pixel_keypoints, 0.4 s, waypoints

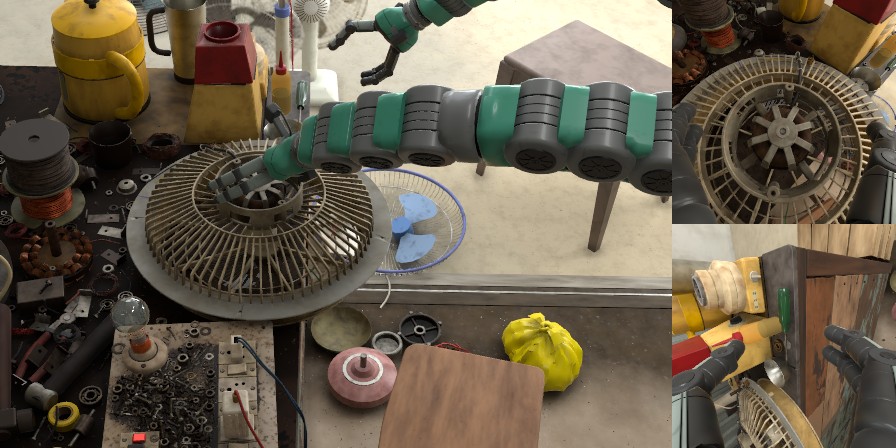R 31 -320 1922, -76 47 46, 65 57 50, 80, tips 0 -49 146, 12 48 147, -12 47 147. L -122 -89 1558, -53 12 84, 72 -46 53, 126, tips 0 89 136, 12 -89 137, -12 -88 138. Camera 1163, 3 -74 -67

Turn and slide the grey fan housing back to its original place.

R611178472543205472578258474t500500500i500500500m500500500 L462419516456410514391468516t500494505i500508505m500507505
